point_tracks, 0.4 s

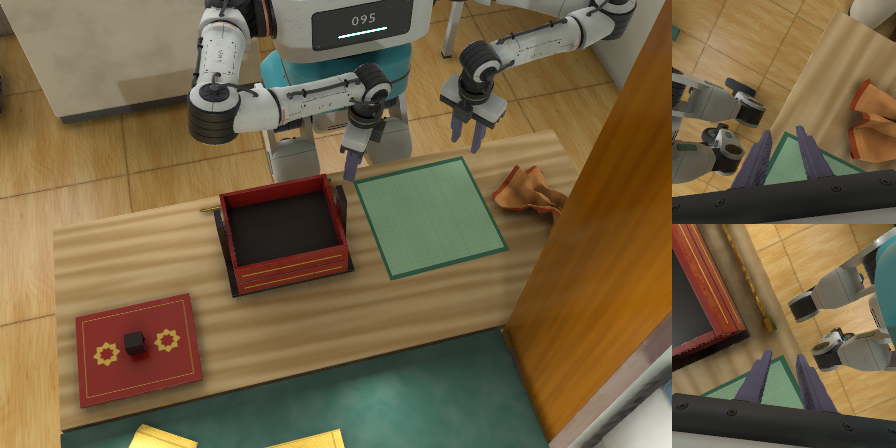R 36 -123 1489, -11 52 85, 31 -79 52, 40. L 287 -183 1531, 6 47 88, 78 52 -34, 40. Base. Camera 1227, 1 -55 -84
0: (359.4, 130.7, 1.387)
1: (347.7, 176.4, 1.473)
2: (356.0, 155.6, 1.504)
10: (470.9, 106.3, 1.425)
11: (476.5, 146.7, 1.521)
12: (453.6, 133.6, 1.541)
base: (0.000, 0.000, 0.000)

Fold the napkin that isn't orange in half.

0: (358.7, 142.1, 1.415)
1: (347.2, 186.4, 1.501)
2: (355.6, 165.8, 1.532)
10: (468.9, 117.6, 1.454)
11: (474.2, 156.6, 1.549)
12: (451.8, 143.6, 1.569)
